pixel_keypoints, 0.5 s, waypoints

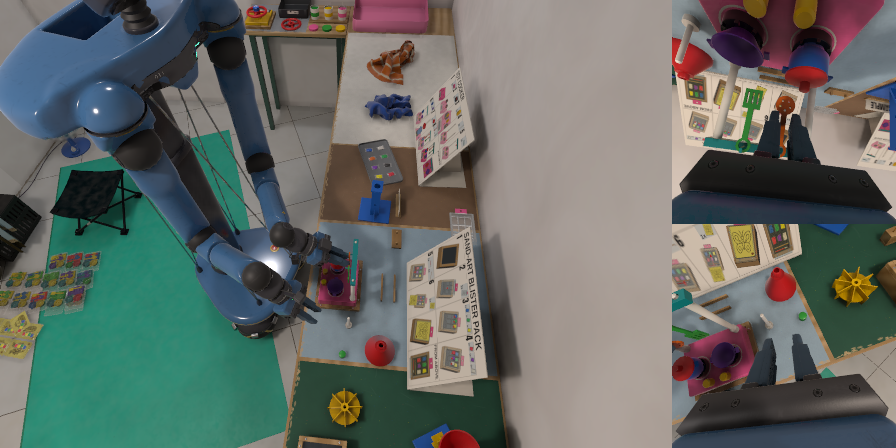R -65 264 1069, 63 57 52, -31 80 -51, 25. L 27 113 1175, 83 36 42, 9 -83 54, 16. Base. Camera 1191, -3 -55 -84

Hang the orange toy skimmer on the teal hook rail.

R448604500483607516470661483 L476532500508544500507559500 B500500500
